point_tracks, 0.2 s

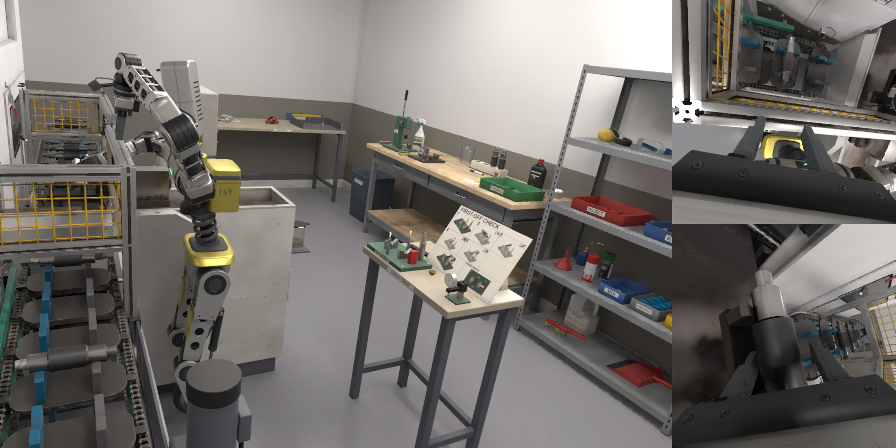R -1141 -184 2125, -77 27 57, -17 -96 23, 68. L -662 -279 1525, -30 88 38, -37 -47 80, 50. Base. Camera 862, 12 -94 -33
0: (80.3, 170.4, 2.056)
1: (67.2, 189.6, 2.115)
2: (66.3, 170.1, 2.135)
10: (123.5, 93.4, 1.479)
11: (118.0, 128.0, 1.553)
12: (118.5, 135.5, 1.497)
base: (0.000, 0.000, 0.000)

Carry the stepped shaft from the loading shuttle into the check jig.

0: (79.7, 172.7, 2.058)
1: (66.5, 190.1, 2.122)
2: (65.6, 170.2, 2.136)
